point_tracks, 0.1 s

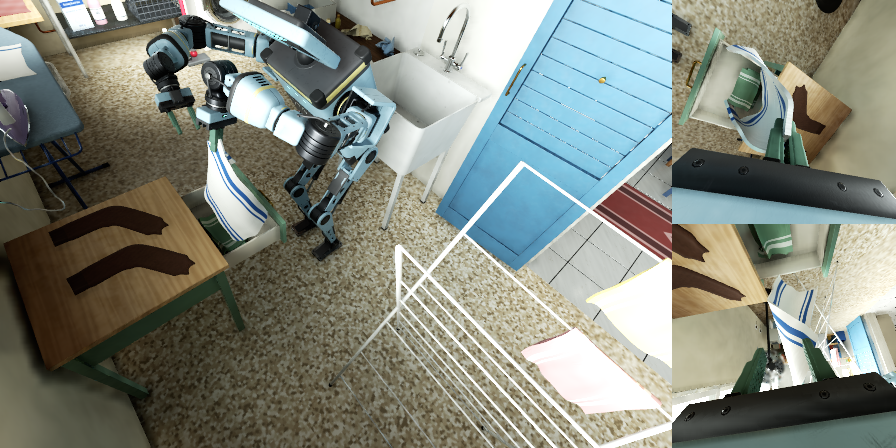R -499 -324 1116, 37 91 19, 77 -41 49, 51. L -358 -229 982, -27 77 58, -45 43 -78, 3. Base. Camera 1806, 10 -58 -81
0: (170.9, 92.1, 1.094)
1: (176.9, 129.9, 1.099)
2: (197.6, 124.2, 1.134)
10: (217.2, 106.7, 0.913)
11: (211.7, 147.0, 0.973)
12: (217.4, 145.0, 0.991)
base: (0.000, 0.000, 0.000)

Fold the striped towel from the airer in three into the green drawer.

10: (217.1, 106.7, 0.913)
11: (212.1, 146.9, 0.974)
12: (217.0, 145.2, 0.990)
